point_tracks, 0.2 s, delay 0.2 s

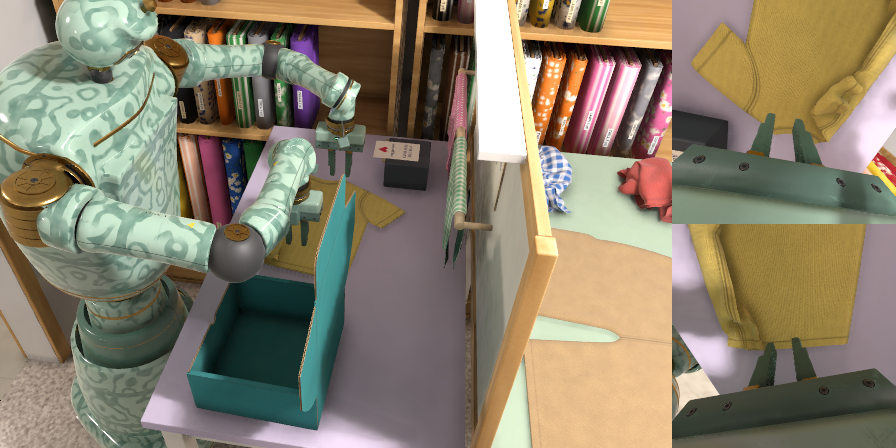R -85 31 1286, 0 75 66, 99 10 -12, 23. L 10 -130 1444, 0 75 66, -99 -11 12, 26. Base. Camera 944, 0 -75 -66
0: (293.1, 193.9, 1.207)
1: (286.0, 236.4, 1.288)
2: (305.5, 238.5, 1.283)
10: (339.7, 127.0, 1.365)
11: (330.0, 168.4, 1.447)
12: (348.6, 170.3, 1.442)
base: (0.000, 0.000, 0.000)

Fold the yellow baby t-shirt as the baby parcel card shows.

0: (311.2, 197.8, 1.203)
1: (301.1, 242.3, 1.279)
2: (321.9, 245.3, 1.272)
10: (361.0, 134.0, 1.352)
11: (349.7, 175.2, 1.435)
12: (369.7, 177.5, 1.428)
